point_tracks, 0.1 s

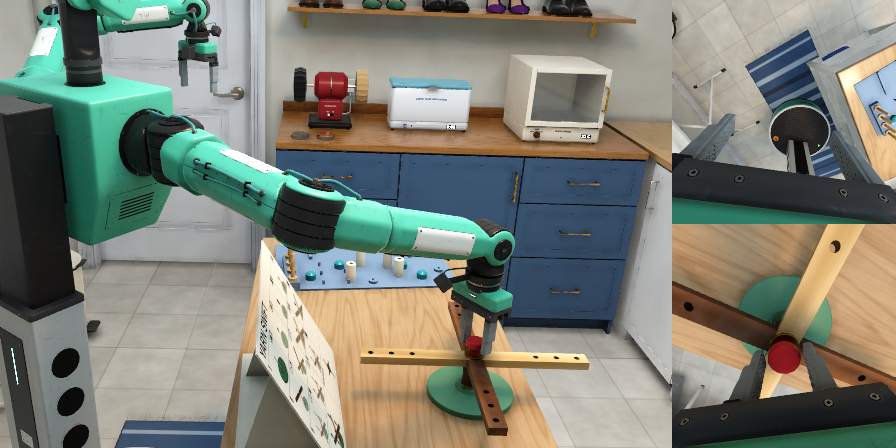R 268 226 1351, -3 93 37, -58 -32 75, 44. L -392 -397 2012, -4 93 37, 80 25 -55, 110. Base. Camera 818, 4 -93 -37
0: (481.8, 284.7, 1.306)
1: (487.2, 348.4, 1.327)
2: (463.0, 333.4, 1.375)
10: (196.2, 41.0, 1.967)
11: (213.8, 87.3, 1.977)
12: (182.3, 80.8, 2.048)
base: (0.000, 0.000, 0.000)

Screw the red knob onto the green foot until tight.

0: (481.5, 284.3, 1.306)
1: (488.1, 348.8, 1.324)
2: (461.9, 332.5, 1.377)
10: (196.0, 41.0, 1.967)
11: (213.6, 87.3, 1.976)
12: (182.1, 80.8, 2.047)
